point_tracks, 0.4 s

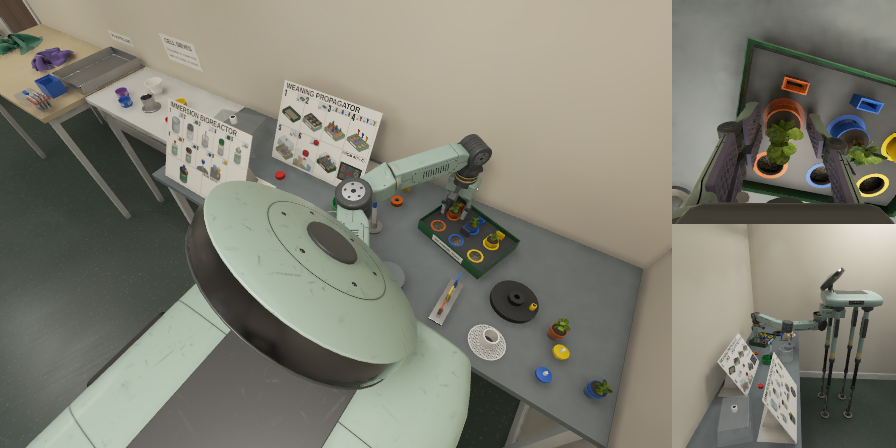R 388 -45 1143, 5 63 78, 78 46 -42, 48. Base. Camera 1736, -5 -63 -78
0: (462.5, 183.0, 1.050)
1: (444.5, 204.7, 1.157)
2: (463.7, 214.0, 1.129)
base: (0.000, 0.000, 0.000)

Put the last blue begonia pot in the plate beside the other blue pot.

0: (464.6, 176.4, 1.029)
1: (445.0, 198.6, 1.138)
2: (466.9, 209.1, 1.106)
